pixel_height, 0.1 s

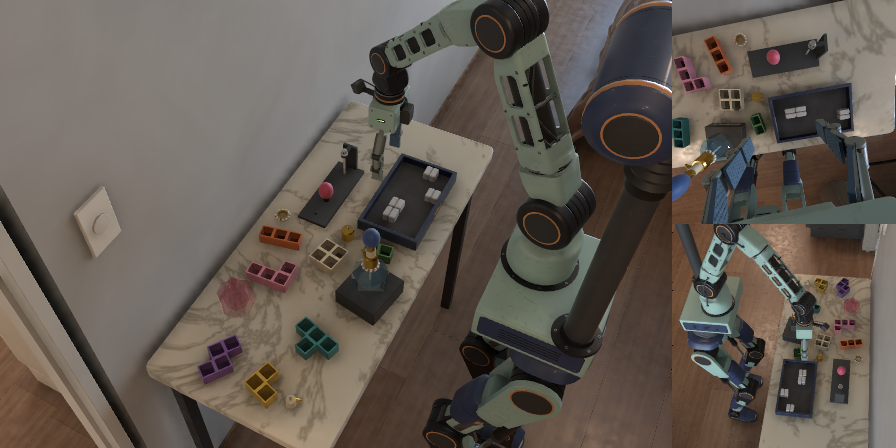R 94 1158 1156, 0 100 0, 39 0 92, 104. Base. Camera 1395, -1 77 64, 100 2 0

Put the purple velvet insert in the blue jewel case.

R367175223500490500460 B500500500
